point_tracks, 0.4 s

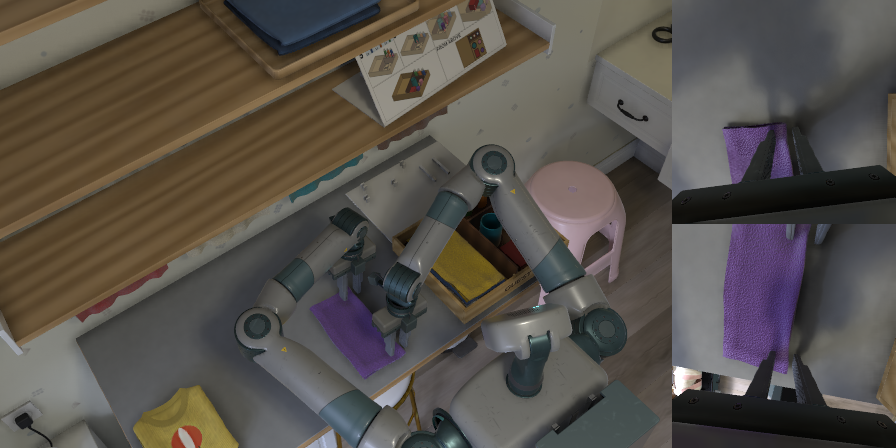R 150 301 1764, 1 66 75, 82 -43 37, 31. L 37 177 1877, 2 67 75, 82 -43 37, 32. Base. Camera 1588, -8 -62 -78
0: (398.3, 317.2, 1.674)
1: (387.4, 349.8, 1.754)
2: (403.9, 339.5, 1.773)
10: (349.1, 261.6, 1.788)
11: (357.1, 285.7, 1.887)
12: (341.1, 294.8, 1.868)
base: (0.000, 0.000, 0.000)

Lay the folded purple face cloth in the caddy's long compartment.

0: (398.9, 317.6, 1.676)
1: (390.5, 348.6, 1.759)
2: (402.0, 341.4, 1.773)
10: (349.6, 261.9, 1.790)
11: (355.2, 287.3, 1.886)
12: (344.1, 293.6, 1.873)
